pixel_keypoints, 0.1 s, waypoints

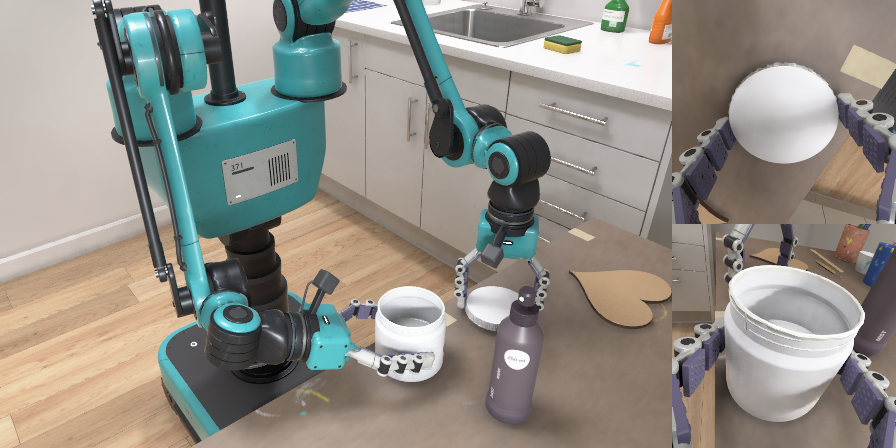R 107 159 823, 93 6 37, 30 48 -82, 97. L 257 130 916, 3 86 51, -95 -13 27, 97. Camera 608, -3 -86 -51

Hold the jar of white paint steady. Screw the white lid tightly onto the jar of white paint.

R495665501559633492587699510 L660468439615564443687580443
